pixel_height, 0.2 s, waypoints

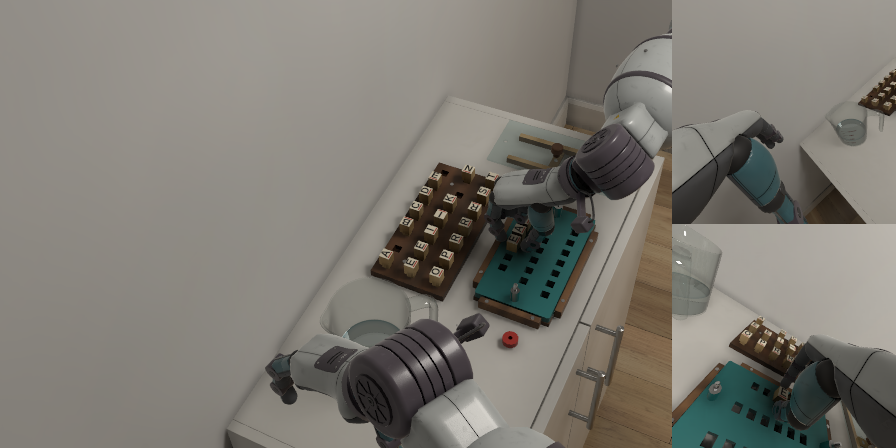R 180 1198 989, -6 100 3, -85 -7 53, 11, tips 21 36 153, 23 80 155, 9 54 82. L -77 935 527, -1 100 -1, 76 0 -65, 119, tips 22 14 152, 30 -130 154, 6 -130 154. Camera 1242, -7 75 65, 100 9 0

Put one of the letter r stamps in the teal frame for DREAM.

R513233051500500500499t500500500i500499500m500500507 L344415308
